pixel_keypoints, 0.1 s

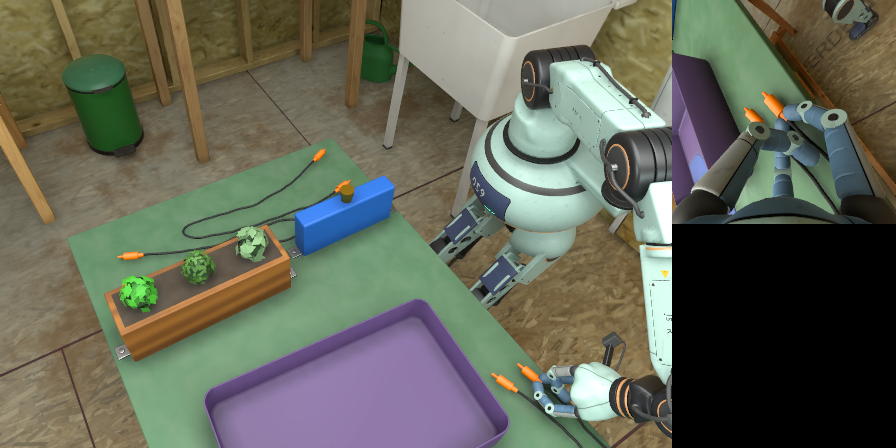R 365 280 969, -50 9 86, 48 85 19, 15, tips 0 28 101, 9 3 142, -9 3 142. Base. Camera 1723, 4 -64 -77

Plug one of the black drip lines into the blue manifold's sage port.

R767741485702716488707730485t500501500i490500495m510500495 B500500500
